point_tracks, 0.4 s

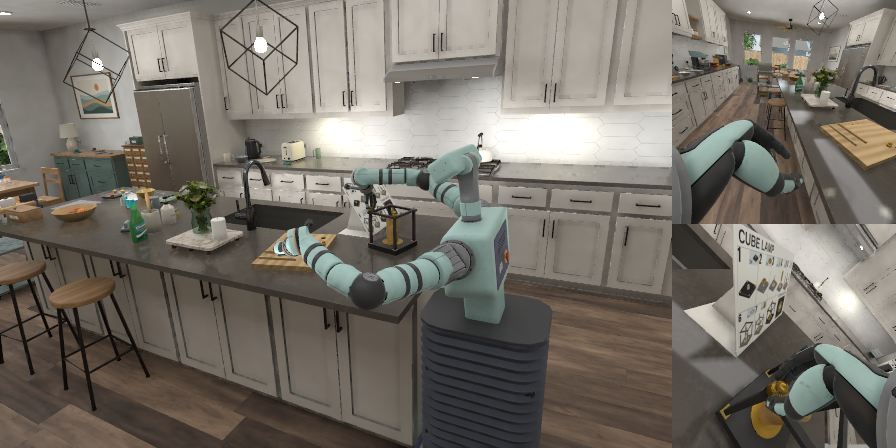R 163 -72 2065, 5 95 32, 55 -29 78, 20, tips 12 23 104, 20 56 105, 6 56 105. L -153 98 1452, 24 37 90, 96 3 -27, 13, tips 13 -21 104, 13 -58 106, 6 -37 62. Base. Camera 786, -6 -95 -31
0: (368.5, 183.2, 2.027)
1: (367.1, 209.0, 2.049)
2: (371.2, 206.7, 2.081)
3: (0.012, 0.023, 0.104)
4: (0.020, 0.056, 0.105)
5: (0.006, 0.056, 0.105)
10: (276.0, 240.5, 1.344)
11: (293.8, 252.7, 1.447)
12: (284.5, 252.1, 1.456)
13: (0.013, -0.021, 0.104)
14: (0.013, -0.058, 0.106)
15: (0.006, -0.037, 0.062)
base: (0.000, 0.000, 0.000)

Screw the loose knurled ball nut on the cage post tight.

0: (368.5, 183.3, 2.028)
1: (368.1, 209.3, 2.046)
2: (370.4, 206.7, 2.085)
3: (0.012, 0.021, 0.104)
4: (0.020, 0.057, 0.105)
5: (0.006, 0.057, 0.105)
10: (276.1, 240.5, 1.344)
11: (293.8, 252.6, 1.447)
12: (284.6, 252.1, 1.456)
14: (0.014, -0.057, 0.106)
